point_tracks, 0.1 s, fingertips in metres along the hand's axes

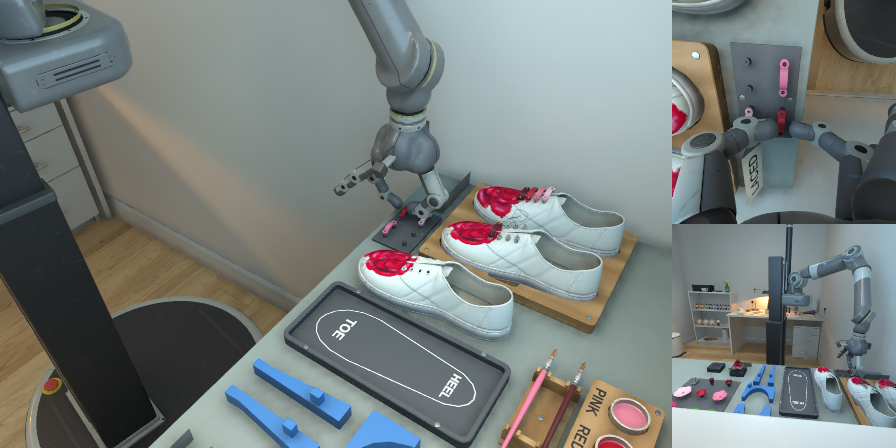R 126 -29 1010, 5 77 63, -80 -34 49, 12, tips 0 -18 158, 30 124 157, 0 16 160, -30 122 159. Base. Camera 645, -5 -77 -63
0: (405.7, 151.4, 0.935)
1: (411.2, 210.3, 1.003)
2: (396.4, 204.6, 1.018)
3 thumb: (0.000, -0.018, 0.158)
4 index: (0.030, 0.124, 0.157)
5 middle: (0.000, 0.016, 0.160)
6 ring: (-0.030, 0.122, 0.159)
base: (0.000, 0.000, 0.000)

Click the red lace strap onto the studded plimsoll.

0: (406.0, 151.2, 0.934)
1: (411.1, 209.9, 1.002)
2: (397.2, 204.6, 1.017)
3 thumb: (0.000, -0.016, 0.158)
4 index: (0.030, 0.124, 0.158)
5 middle: (0.000, 0.014, 0.160)
6 ring: (-0.030, 0.126, 0.155)
base: (0.000, 0.000, -0.001)
